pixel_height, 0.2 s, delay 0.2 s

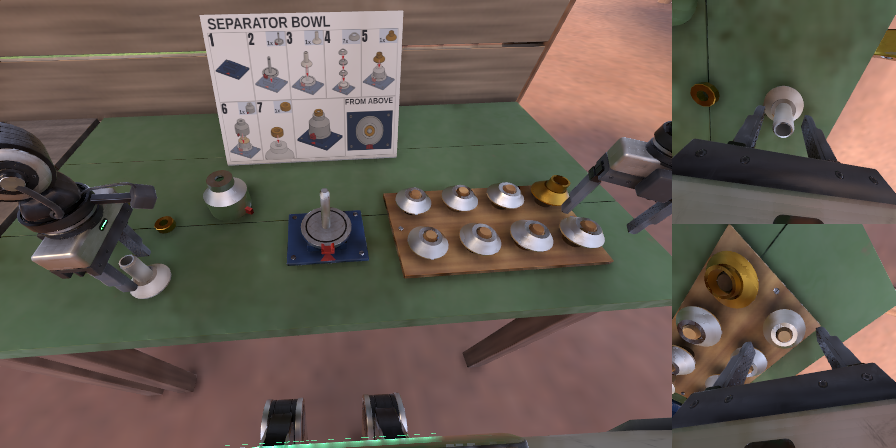R 446 339 287, 0 100 0, 89 0 -46, 86. L -322 374 208, 0 100 0, 11 0 -99, 52. Base. Head -3 52. Camera 423, 0 78 62, 100 0 0

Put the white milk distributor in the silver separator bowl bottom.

L133266050500500500462 B500500500 E500500
